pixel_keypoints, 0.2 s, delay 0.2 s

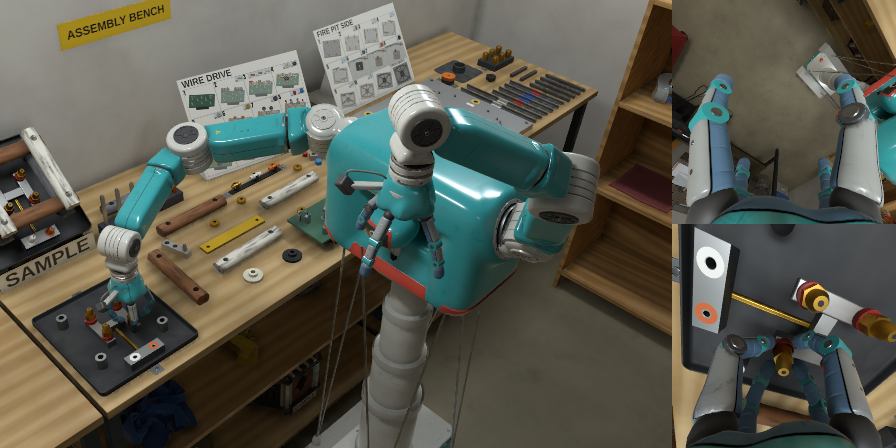R -464 209 1624, -6 78 62, -41 -59 70, 31, tips 0 -22 123, 22 0 123, 0 22 123, -22 0 123. L 92 33 1045, -7 79 61, -73 -46 51, 126, tips 0 73 123, 73 0 123, 0 -73 123, -73 0 123. Base. Camera 1240, 6 -79 -62

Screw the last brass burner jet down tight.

R290577500307640508286631492t500500500i501500500m500500500r500500500 L572431500
